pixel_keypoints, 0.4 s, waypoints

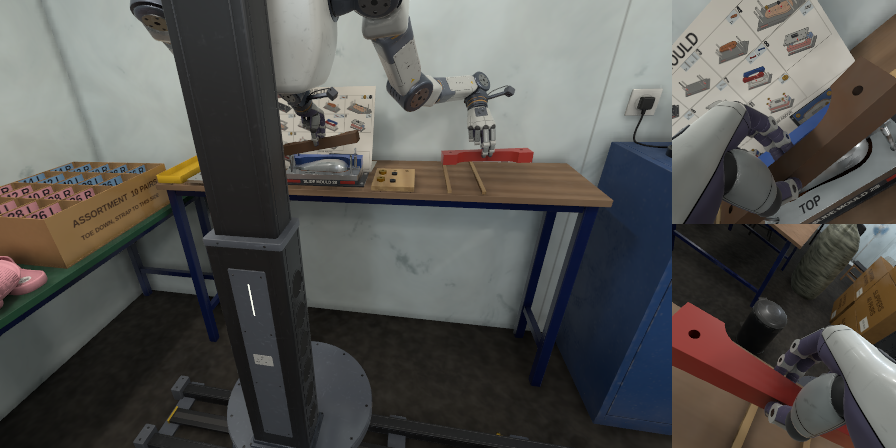R 468 -225 1077, 12 94 33, -17 34 -92, 22, tips 15 28 124, 23 66 125, 6 65 126, -10 42 56, -22 42 51. L -58 -273 1118, 8 81 58, -25 58 -77, 22, tips 14 -29 124, 23 -65 125, 7 -66 126, -10 -42 57, -22 -41 51. Base. Camera 1234, -5 -89 -45

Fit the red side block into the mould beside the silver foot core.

R647330497646389491648391503t504532486i498483494m500483492r500500500l500500500 L476318499479375505482371494t504469487i498516495m499516493r500500500l501501501 B500500500
